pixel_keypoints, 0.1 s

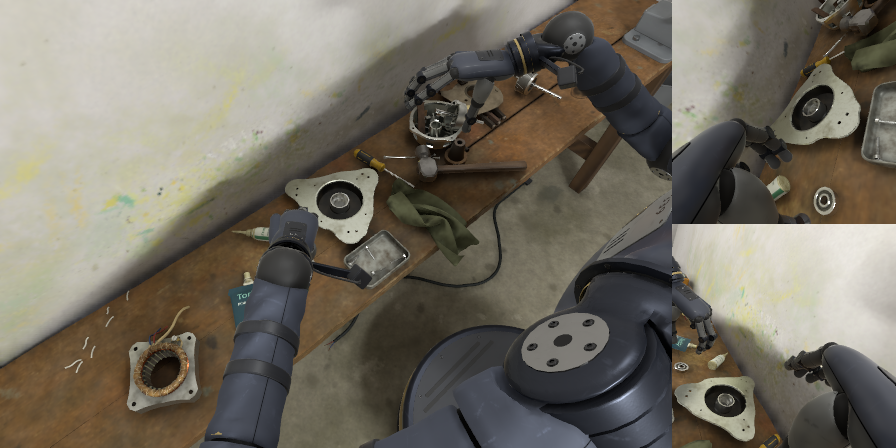R 181 -192 792, -44 62 65, -90 -31 -31, 96, tips 15 -12 123, 21 106 124, 4 106 125, -13 107 122, -28 104 102. L -58 42 805, -9 36 93, -11 92 -37, 54, tips 15 -12 125, 24 -80 125, 6 -82 125, -10 -40 66, -22 -39 60. Base. Camera 783, -3 -53 -85

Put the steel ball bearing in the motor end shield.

R647246500 L469499518465562516469512513t500496500i500505500m500506500r500499500l501500500 B500500500
